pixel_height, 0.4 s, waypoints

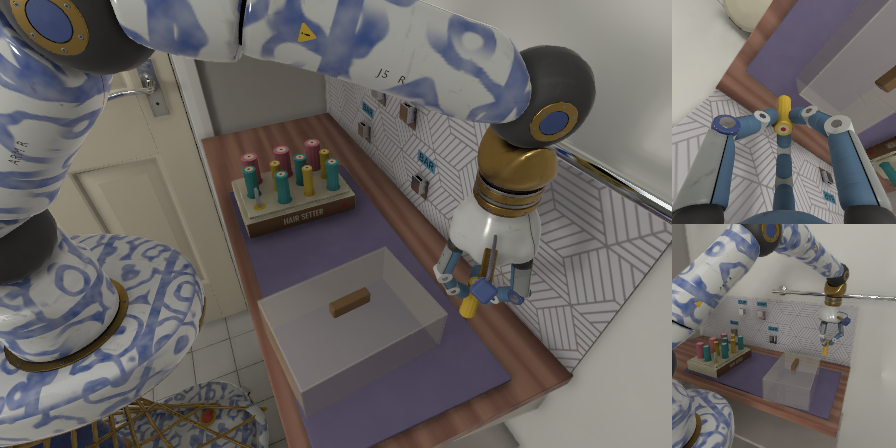R 161 374 302, 4 100 8, -60 -4 80, 15, tips 0 -16 146, 13 7 146, -13 8 145. Base. Camera 523, -2 66 75, 100 3 0

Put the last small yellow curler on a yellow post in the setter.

R374208192496505503485t500510495i485492491m513492493 B500500500
